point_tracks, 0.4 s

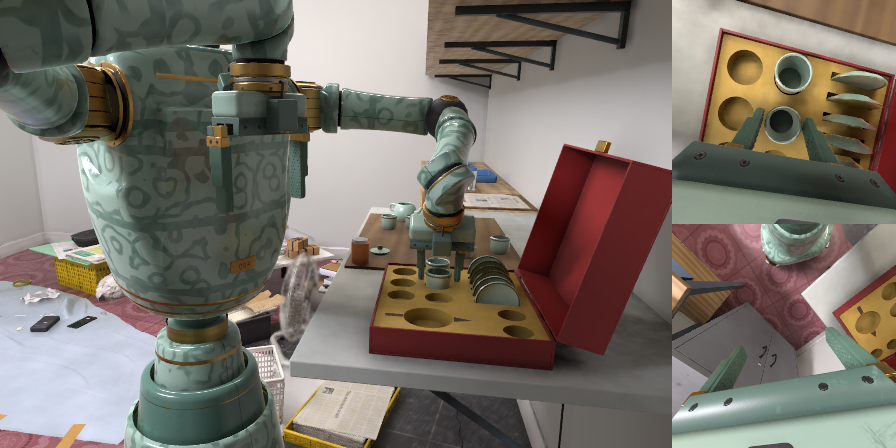R -89 -36 599, -1 97 23, 63 -17 76, 110. L 194 92 918, 7 80 59, 98 4 -18, 55. Base. Camera 362, 1 -97 -23
0: (260.2, 92.3, 0.572)
1: (220.3, 200.7, 0.550)
2: (299.0, 187.3, 0.648)
10: (441.7, 220.4, 0.847)
11: (458.5, 273.0, 0.911)
12: (418.1, 270.6, 0.925)
base: (0.000, 0.000, 0.000)

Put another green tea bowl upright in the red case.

0: (260.2, 92.3, 0.572)
1: (220.3, 200.6, 0.550)
2: (298.9, 187.1, 0.649)
10: (443.0, 204.7, 0.847)
11: (459.7, 258.4, 0.912)
12: (419.3, 256.3, 0.925)
